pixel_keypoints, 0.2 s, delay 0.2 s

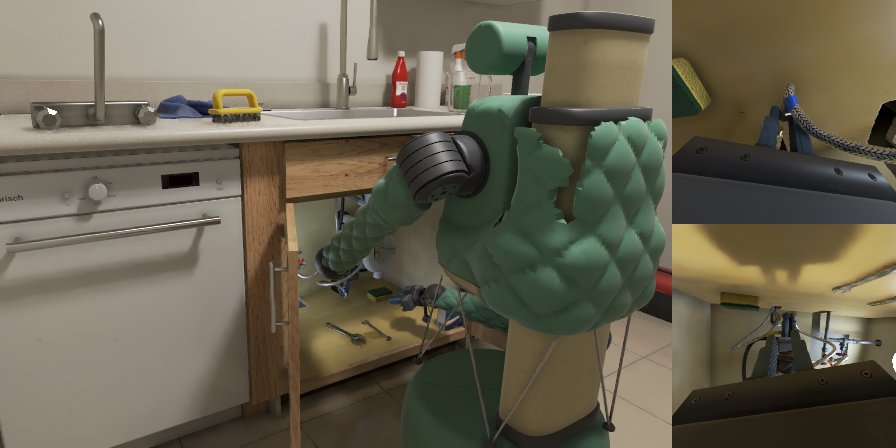R 227 293 1917, -63 17 76, -64 46 -62, 20. L 34 292 2106, -6 92 38, -99 -1 -14, 15. Base. Camera 906, 1 -96 -28

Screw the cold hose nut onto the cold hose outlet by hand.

R580608500560606500554615500 L509563501505599501509600500 B500500500
